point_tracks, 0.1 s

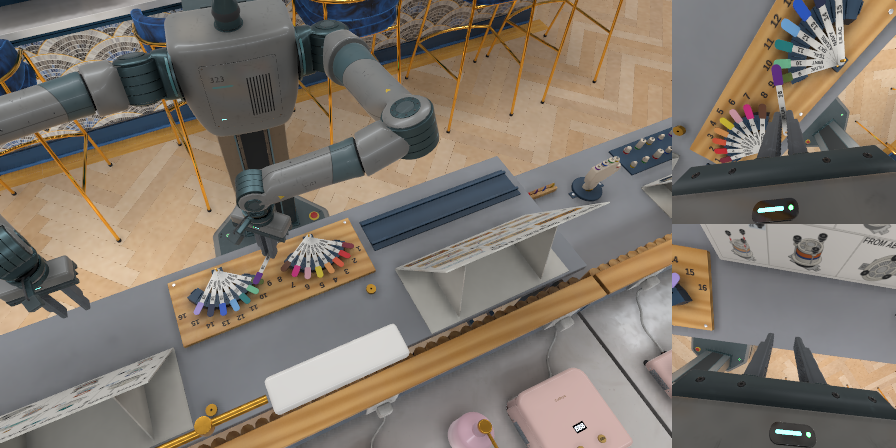R -589 188 1006, -1 54 84, -92 34 -22, 38. L -168 69 1131, 0 53 85, -94 -29 19, 10. Base. Camera 1067, 1 -53 -85
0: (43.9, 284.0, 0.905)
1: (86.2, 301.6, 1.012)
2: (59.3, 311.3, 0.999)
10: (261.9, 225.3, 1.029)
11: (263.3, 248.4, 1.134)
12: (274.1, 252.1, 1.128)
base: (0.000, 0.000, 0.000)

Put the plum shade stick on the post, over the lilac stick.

0: (44.0, 284.0, 0.905)
1: (86.3, 301.7, 1.012)
2: (59.5, 311.3, 1.000)
10: (231.9, 235.6, 1.014)
11: (237.8, 258.5, 1.118)
12: (244.5, 261.9, 1.113)
base: (0.000, 0.000, -0.001)
